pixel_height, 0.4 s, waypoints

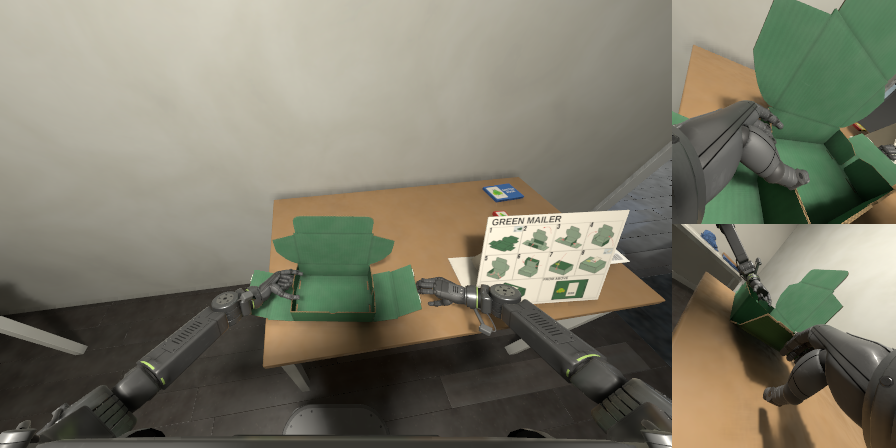R 272 665 306, -48 85 20, -79 -52 33, 50, tips 13 8 104, 17 71 105, 4 70 105, -10 71 102, -23 71 93. L -118 638 336, 96 30 -3, -2 -3 -100, 46, tips 14 0 104, 12 -80 104, 6 -37 62, -8 -34 55, -18 -33 50. Base. Head 0 47. Camera 710, 0 73 68, 100 0 0

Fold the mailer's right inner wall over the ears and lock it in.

R401288089505484514501t500500500i500500500m500500500r500500500l500503499 L297285069499500500499t497498501i496499499m500500500l500500500 B500500500
